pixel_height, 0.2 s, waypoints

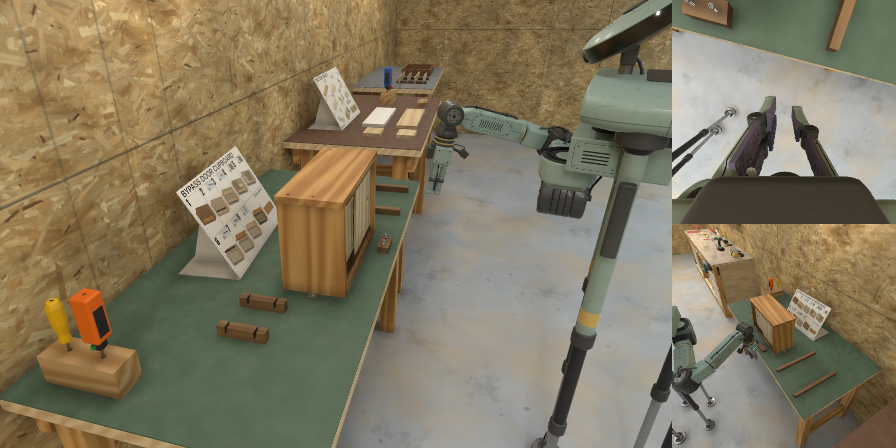R 311 580 1426, -14 99 1, 5 0 100, 20. Base. Camera 731, -1 45 89, 100 2 0

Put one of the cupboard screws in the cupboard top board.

R432186151 B504540480
